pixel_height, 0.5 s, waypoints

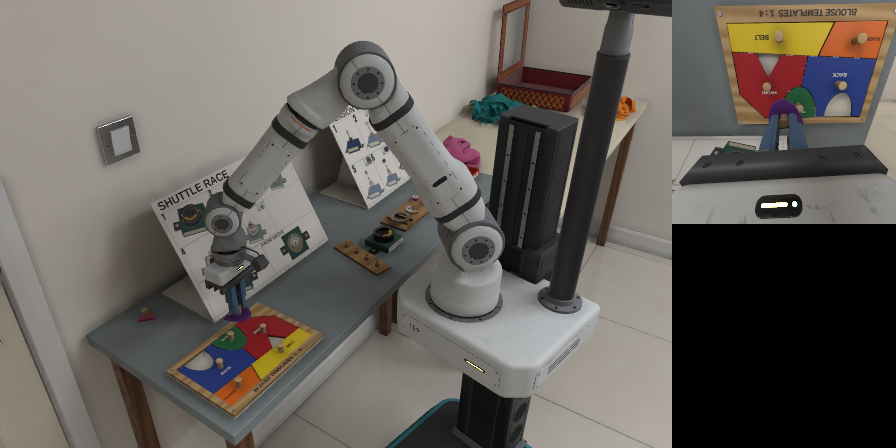R -232 757 939, 0 100 0, -54 0 -84, 13. Base. Camera 844, -2 51 86, 100 3 0

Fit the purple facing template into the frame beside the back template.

R196342061499523500495 B500500500
